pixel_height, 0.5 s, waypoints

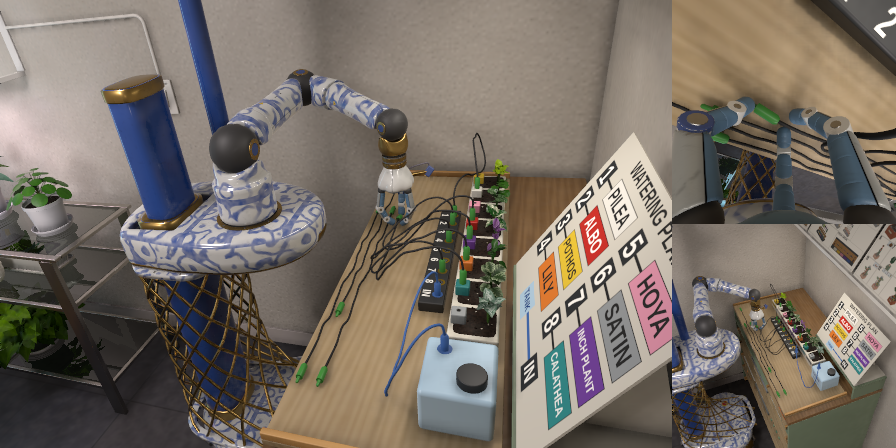R 90 629 1093, 0 100 -4, -30 -4 -95, 35, tips 0 -46 147, 14 8 146, -14 8 146. Base. Camera 661, -6 50 87, 99 11 0

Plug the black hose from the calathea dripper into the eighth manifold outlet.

R397218032500499500492t500503499i496498500m504498500 B500500500
